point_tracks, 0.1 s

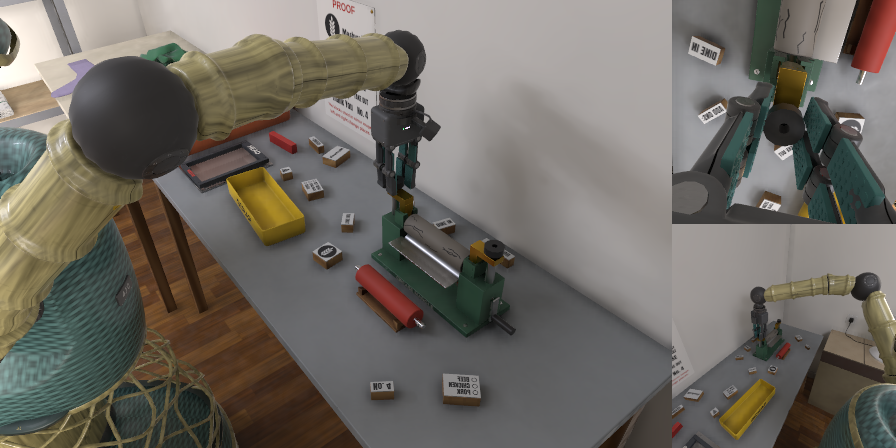R 114 -87 988, 6 79 61, -87 34 -35, 29. Camera 722, -6 -79 -61
0: (396.4, 119.5, 0.915)
1: (405.9, 173.2, 0.997)
2: (384.6, 181.1, 0.980)

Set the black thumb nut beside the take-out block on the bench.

0: (396.7, 120.0, 0.914)
1: (400.7, 172.5, 1.000)
2: (390.5, 182.6, 0.975)
